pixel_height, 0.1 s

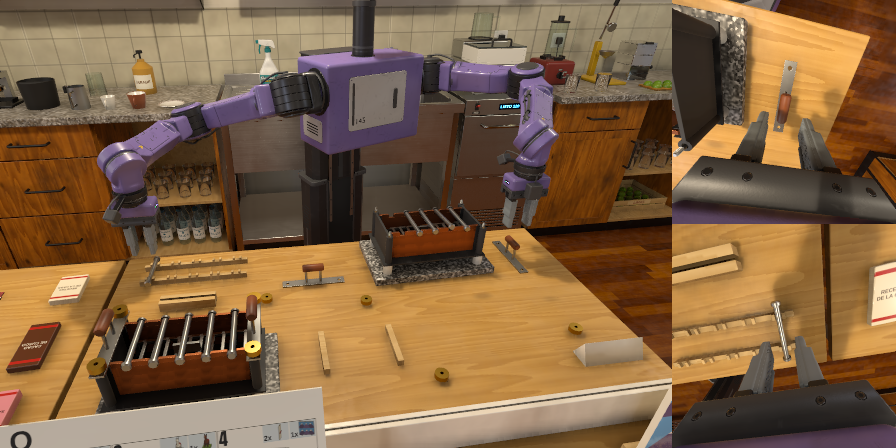R -449 549 855, 0 100 0, -99 0 -15, 30. L 452 527 947, 0 100 0, 99 0 16, 40. Base. Camera 636, 0 49 87, 100 0 0

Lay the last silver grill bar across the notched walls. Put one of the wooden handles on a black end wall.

R145250079 L515222101
